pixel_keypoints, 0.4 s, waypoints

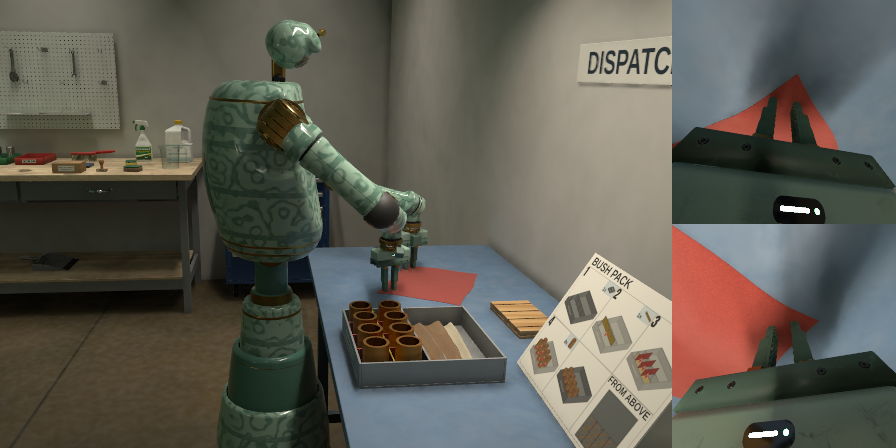R 161 189 1806, -1 97 25, -90 10 -43, 20. L 245 139 2010, -1 97 24, 90 -9 43, 20. Base. Camera 634, 1 -97 -24

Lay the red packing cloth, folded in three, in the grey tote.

R544534509550588509536591509 L569508506573559505562561507 B500500500
